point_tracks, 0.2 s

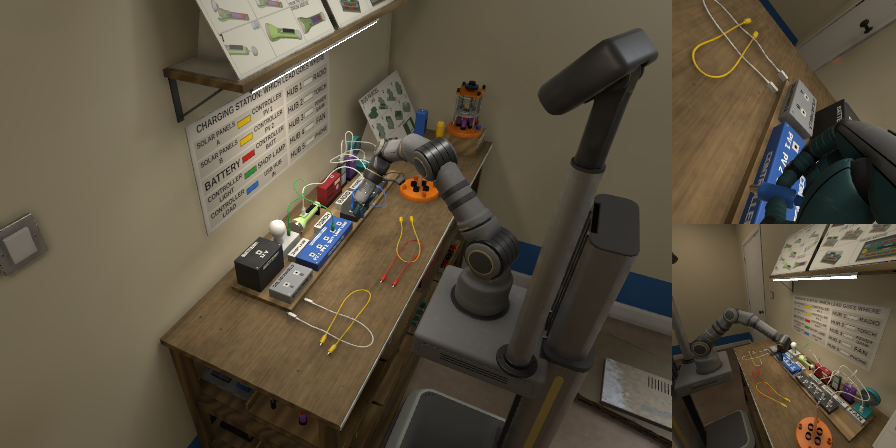R 76 -29 1493, -11 75 65, -64 45 -62, 2, tips 14 28 90, 15 47 92, 5 38 53. Base. Camera 1002, 0 -80 -60
0: (364.8, 183.7, 1.414)
1: (361.1, 212.5, 1.500)
2: (356.8, 215.5, 1.486)
3: (0.014, 0.028, 0.090)
4: (0.015, 0.047, 0.092)
5: (0.005, 0.038, 0.053)
base: (0.000, 0.000, 0.000)

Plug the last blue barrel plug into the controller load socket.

0: (367.2, 184.3, 1.420)
1: (357.9, 210.8, 1.509)
2: (354.9, 213.8, 1.495)
3: (0.015, 0.034, 0.088)
4: (0.017, 0.041, 0.089)
